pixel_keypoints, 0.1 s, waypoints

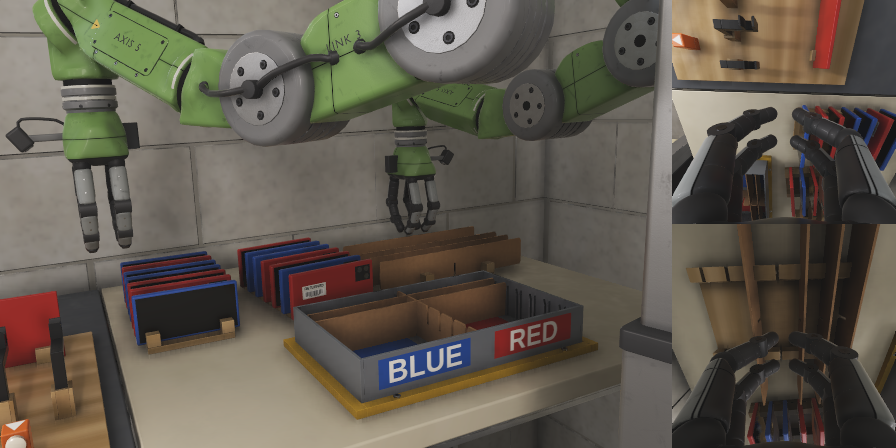R 145 1 1112, 5 98 19, 44 15 -89, 10, tips 18 -13 147, 18 13 146, -18 13 147, -18 -13 146. L -278 15 713, 5 98 20, -43 -16 89, 16, tips 18 16 147, 18 -16 146, -18 -16 146, -18 16 146. Base. Camera 317, -4 -98 -20

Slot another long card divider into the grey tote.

R574406540572496538578498543i500499500m500500500r500500500 L260369500270513502273522497t500499499i500500500m500500500r500500500 B500500500
